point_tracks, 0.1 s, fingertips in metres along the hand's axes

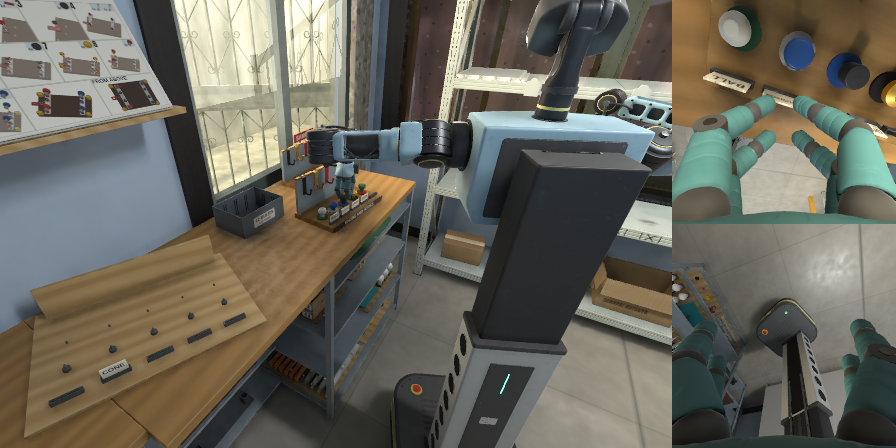R 786 -163 1059, -1 86 52, 66 39 -64, 112, tips 19 -66 131, 19 66 131, -19 66 131, -19 -66 131. L 35 -116 1270, -1 86 52, 31 -49 81, 14, tips 19 15 131, 19 -15 131, -19 -15 131, -19 16 131. Base. Camera 676, 0 -86 -52
0: (594.4, 135.4, 0.997)
1: (556.5, 166.6, 1.101)
2: (602.9, 178.7, 1.017)
3 thumb: (0.019, -0.066, 0.131)
4 index: (0.019, 0.066, 0.131)
5 middle: (-0.019, 0.066, 0.131)
6 ring: (-0.019, -0.066, 0.131)
10: (344.8, 163.5, 1.208)
11: (345.4, 191.1, 1.284)
12: (342.8, 194.8, 1.256)
13 thumb: (0.019, 0.015, 0.131)
14 index: (0.019, -0.015, 0.131)
15 middle: (-0.019, -0.015, 0.131)
16 ring: (-0.019, 0.016, 0.131)
base: (0.000, 0.000, 0.000)

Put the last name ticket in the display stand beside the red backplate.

0: (593.2, 135.1, 0.996)
1: (555.5, 166.3, 1.100)
2: (601.9, 178.3, 1.016)
10: (343.8, 163.8, 1.209)
11: (344.5, 191.4, 1.285)
12: (342.0, 195.1, 1.257)
13 thumb: (0.019, 0.016, 0.131)
14 index: (0.019, -0.016, 0.132)
15 middle: (-0.019, -0.016, 0.131)
16 ring: (-0.019, 0.015, 0.131)
base: (-0.004, 0.021, 0.055)
